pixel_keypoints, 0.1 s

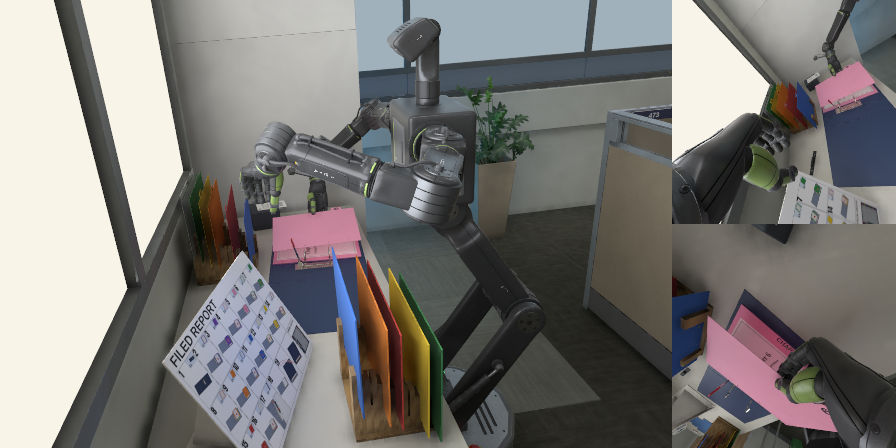R -83 -39 1891, 4 52 -85, -6 85 52, 0, tips 15 43 123, 21 54 125, 5 52 124, -12 50 120, -27 50 108. L -146 -48 1148, -4 81 58, 42 54 -73, 29, tips 15 -25 124, 21 -69 125, 4 -69 125, -12 -70 122, -27 -72 109. Base. Camera 775, -7 -92 -38

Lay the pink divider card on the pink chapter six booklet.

R477461499477479497476490500t504536478i499479489m500493497r501497499 L431395500437474502430459498t500500500i500501500m500500500r500499500l500500500 B500500500
